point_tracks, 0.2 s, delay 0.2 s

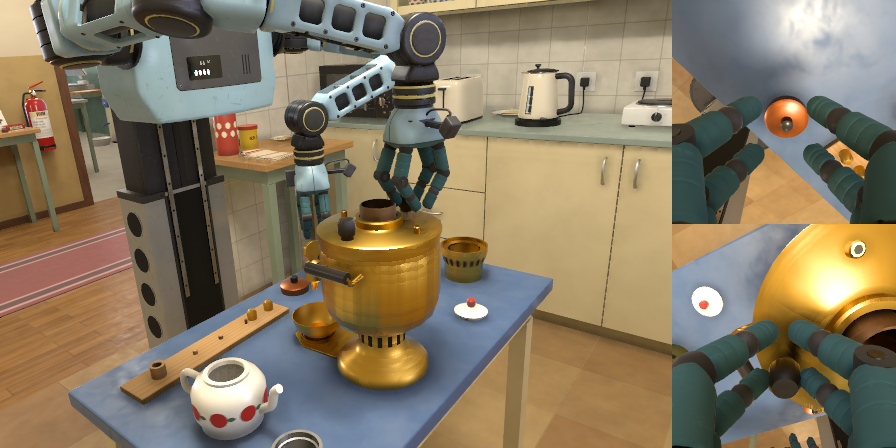R 116 -39 759, 5 94 33, -88 20 -43, 5, tips 19 -11 131, 19 11 131, -19 18 131, -19 -17 130. L -44 7 1044, 6 94 32, 18 31 -93, 28, tips 19 22 131, 19 -22 131, -19 -22 131, -19 22 131. Base. Camera 476, -6 -94 -33
0: (412.9, 114.6, 0.719)
1: (419.9, 195.0, 0.765)
2: (406.1, 198.1, 0.754)
3: (0.019, -0.011, 0.131)
4: (0.019, 0.011, 0.131)
5: (-0.019, 0.018, 0.131)
6: (-0.019, -0.017, 0.130)
10: (309.2, 168.7, 1.005)
11: (315.3, 230.1, 1.022)
12: (311.9, 222.7, 1.066)
13: (0.019, 0.022, 0.131)
14: (0.019, -0.022, 0.131)
15: (-0.019, -0.022, 0.131)
16: (-0.019, 0.022, 0.131)
base: (0.000, 0.000, 0.000)

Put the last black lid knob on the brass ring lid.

0: (412.8, 115.0, 0.719)
1: (423.1, 194.7, 0.767)
2: (403.2, 199.1, 0.752)
3: (0.019, -0.017, 0.131)
4: (0.019, 0.017, 0.131)
5: (-0.019, 0.024, 0.131)
6: (-0.019, -0.023, 0.131)
10: (309.3, 168.8, 1.005)
11: (315.5, 230.2, 1.022)
12: (312.1, 222.8, 1.066)
